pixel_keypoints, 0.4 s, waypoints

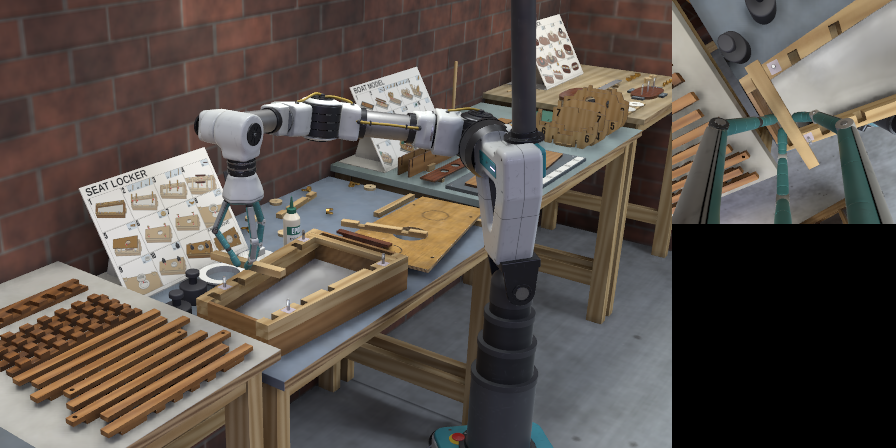R -193 82 1893, 0 93 38, 100 1 -4, 21, tips 0 -18 198, 18 10 200, -12 4 199. Base. Camera 971, 1 -93 -37

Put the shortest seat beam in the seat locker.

R401526499397602499410603498t500501500i493497498m505500499 B500500500
